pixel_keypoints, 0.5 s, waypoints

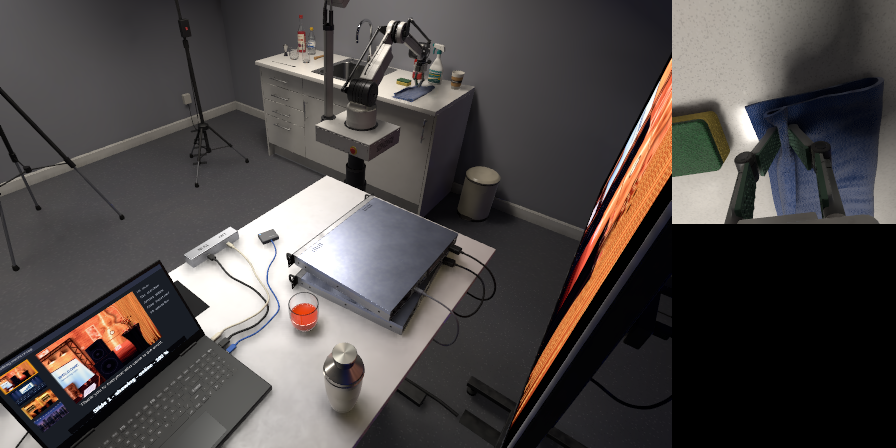R 591 -998 2771, -1 79 61, 77 39 -50, 10. Base. Camera 927, 1 -79 -62

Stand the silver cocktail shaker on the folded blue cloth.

R583265499578289500584292497
